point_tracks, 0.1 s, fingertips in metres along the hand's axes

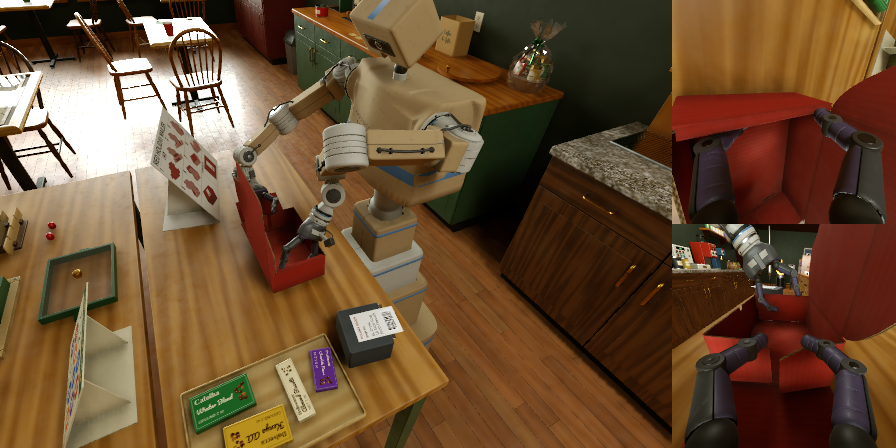R -234 -37 1160, 47 62 -63, -88 29 -37, 36, tips 0 -26 145, 0 27 145. L -120 117 1001, -47 85 23, -63 -15 -76, 64, tips 0 42 146, 0 -39 146. Base. Camera 825, 2 -75 -66
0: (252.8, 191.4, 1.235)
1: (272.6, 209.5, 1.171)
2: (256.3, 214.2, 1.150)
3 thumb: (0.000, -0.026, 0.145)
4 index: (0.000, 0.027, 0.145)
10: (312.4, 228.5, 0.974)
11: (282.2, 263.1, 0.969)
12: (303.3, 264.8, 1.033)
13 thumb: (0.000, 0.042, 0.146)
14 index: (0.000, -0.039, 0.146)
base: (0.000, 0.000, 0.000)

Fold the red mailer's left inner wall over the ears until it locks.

0: (253.8, 192.8, 1.242)
1: (275.5, 210.5, 1.181)
2: (255.3, 216.7, 1.155)
3 thumb: (0.000, -0.034, 0.146)
4 index: (0.000, 0.033, 0.146)
10: (312.6, 229.2, 0.973)
11: (284.6, 264.4, 0.971)
12: (301.6, 265.6, 1.025)
13 thumb: (0.000, 0.038, 0.146)
14 index: (0.000, -0.036, 0.146)
